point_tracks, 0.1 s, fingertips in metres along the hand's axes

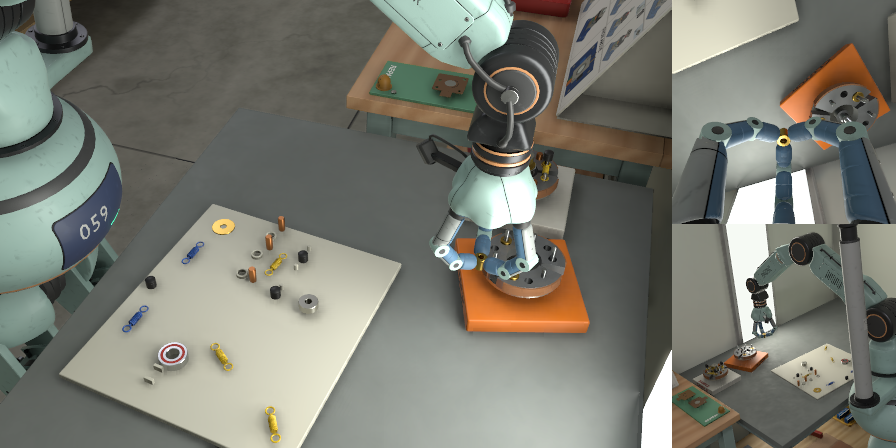R 166 46 854, 0 75 67, 96 -18 21, 12, tips 0 -14 132, 12 7 133, -12 7 132. Base. Camera 717, 0 -74 -67
0: (494.4, 181.1, 0.774)
1: (466.4, 265.3, 0.850)
2: (491.6, 260.0, 0.857)
3 thumb: (0.000, -0.014, 0.132)
4 index: (0.012, 0.007, 0.133)
5 middle: (-0.012, 0.007, 0.132)
base: (0.000, 0.000, 0.000)

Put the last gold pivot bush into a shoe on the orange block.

0: (533.3, 167.4, 0.795)
1: (505.1, 251.4, 0.871)
2: (526.2, 245.0, 0.879)
3 thumb: (0.000, -0.012, 0.132)
4 index: (0.011, 0.006, 0.131)
5 middle: (-0.011, 0.006, 0.131)
